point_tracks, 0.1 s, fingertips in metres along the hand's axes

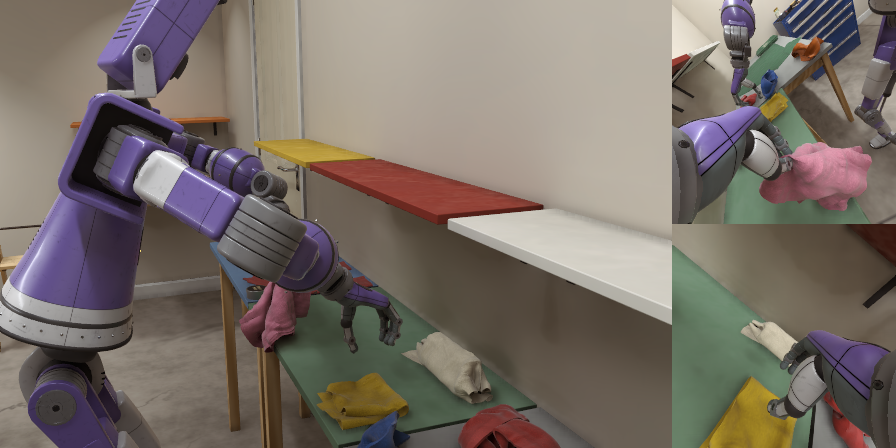R 64 224 1255, 11 96 26, 89 -22 41, 51, tips 16 14 124, 21 79 125, 4 80 125, -12 80 122. L -123 121 1531, 10 97 24, -32 -20 93, 0, tips 15 -41 122, 21 -55 125, 4 -55 124, -13 -51 121. Base. Camera 605, -2 -98 -22
0: (361.9, 281.2, 1.224)
1: (352.3, 345.2, 1.241)
2: (384.2, 334.6, 1.270)
3 thumb: (0.016, 0.014, 0.124)
4 index: (0.021, 0.079, 0.125)
5 middle: (0.004, 0.080, 0.125)
6 ring: (-0.012, 0.080, 0.122)
10: (276.3, 225.4, 1.502)
11: (281.4, 273.8, 1.540)
12: (283.5, 276.1, 1.522)
13 thumb: (0.015, -0.041, 0.122)
14 index: (0.021, -0.055, 0.125)
15 middle: (0.004, -0.055, 0.124)
16 ring: (-0.013, -0.051, 0.121)
base: (0.000, 0.000, 0.000)

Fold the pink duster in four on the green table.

0: (361.9, 281.0, 1.224)
1: (352.3, 345.1, 1.241)
2: (384.1, 334.4, 1.270)
3 thumb: (0.015, 0.013, 0.124)
4 index: (0.021, 0.078, 0.125)
10: (276.8, 234.8, 1.508)
11: (284.0, 282.2, 1.548)
12: (286.2, 284.7, 1.530)
13 thumb: (0.016, -0.047, 0.121)
14 index: (0.020, -0.050, 0.123)
15 middle: (0.004, -0.054, 0.124)
16 ring: (-0.013, -0.052, 0.121)
